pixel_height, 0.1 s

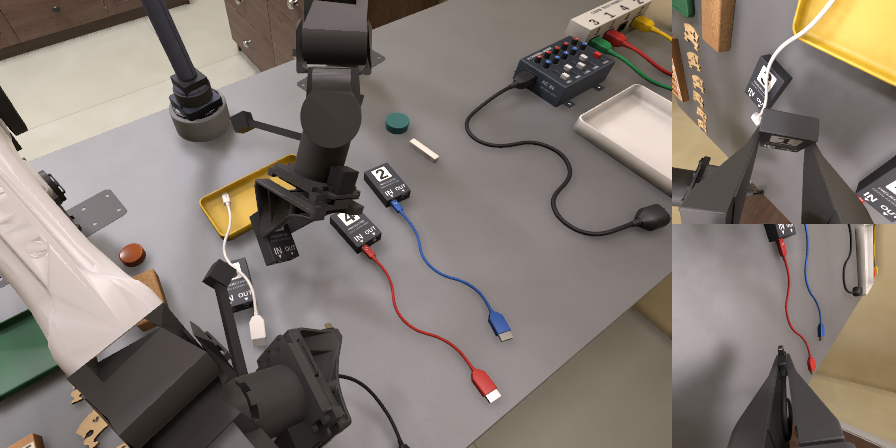R -7 462 176, 69 59 41, 54 -80 26, 6. L -80 460 327, -27 81 -53, 64 56 53, 44. Camera 535, 0 81 58, 100 0 0

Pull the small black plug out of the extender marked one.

R332341074497501498494 L273223075502501502490
